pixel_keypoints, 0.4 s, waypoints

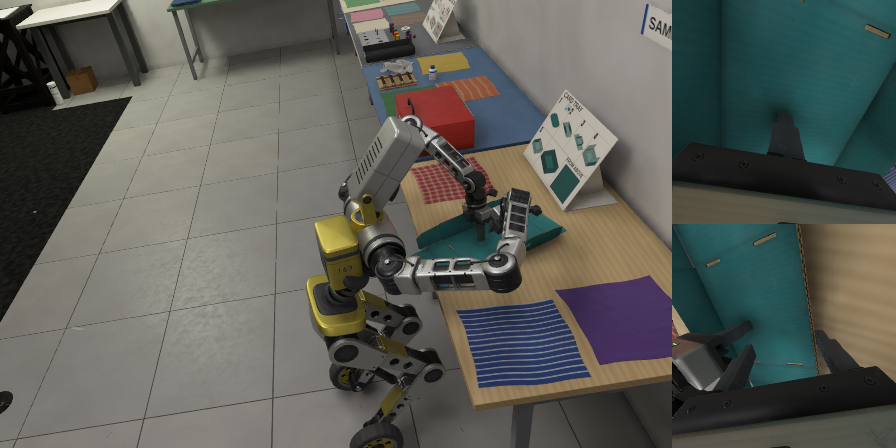R 525 51 1698, 0 57 82, 44 73 -52, 82. L 499 45 1821, 23 88 42, 38 32 -87, 0. Base. Camera 2006, -15 -79 -59

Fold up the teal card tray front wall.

R675496496654506496670540505 L639476503646523500640519505 B500500500
